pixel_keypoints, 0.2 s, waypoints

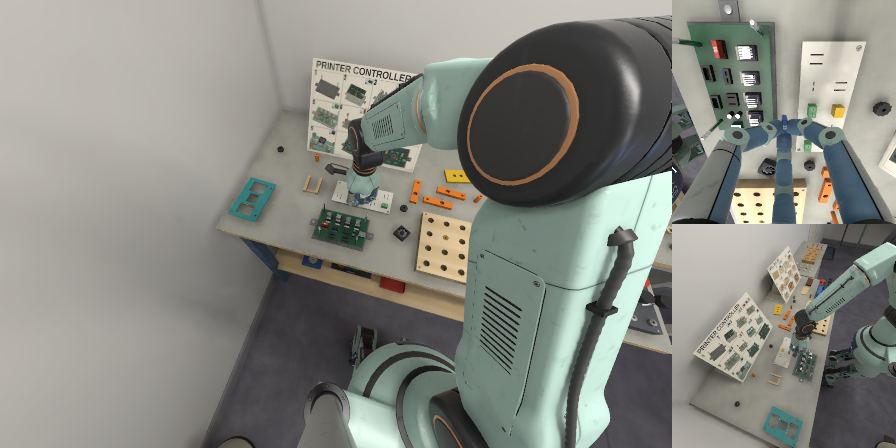R 70 -73 690, 0 45 90, 72 -62 31, 2, tips 0 -9 146, 9 6 146, -7 4 146. Base. Camera 669, 0 -45 -89

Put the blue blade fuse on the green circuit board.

R512445474508482479511479475t500508496i490492494m508495495 B500500500
